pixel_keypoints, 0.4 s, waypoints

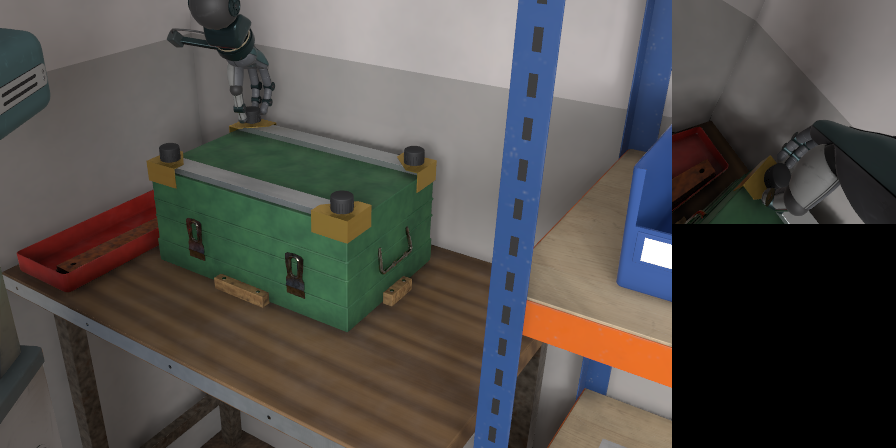R -153 -204 1334, 1 89 46, 41 -42 81, 41, tips 14 18 124, 22 74 125, 4 74 125. Base. Camera 634, -1 -89 -46

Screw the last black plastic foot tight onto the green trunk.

R418231495414339497430325493t501502500i500501500m500501500 B500500500
